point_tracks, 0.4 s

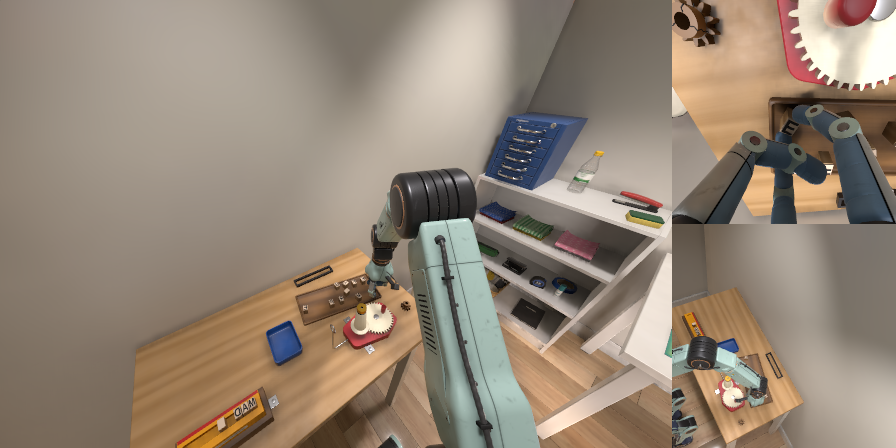R 149 244 829, 0 82 57, -99 -6 9, 28, tips 0 29 102, 16 9 149, -16 9 149. Base. Camera 707, 0 -82 -57
0: (378.7, 265.7, 0.760)
1: (381.8, 289.4, 0.826)
2: (368.7, 288.3, 0.831)
3: (0.000, 0.029, 0.102)
4: (0.016, 0.009, 0.149)
5: (-0.016, 0.009, 0.149)
base: (0.000, 0.000, 0.000)

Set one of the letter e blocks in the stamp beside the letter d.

0: (378.9, 262.7, 0.751)
1: (379.9, 286.7, 0.818)
2: (370.8, 286.0, 0.821)
3: (0.000, 0.028, 0.102)
4: (0.012, 0.008, 0.148)
5: (-0.011, 0.008, 0.148)
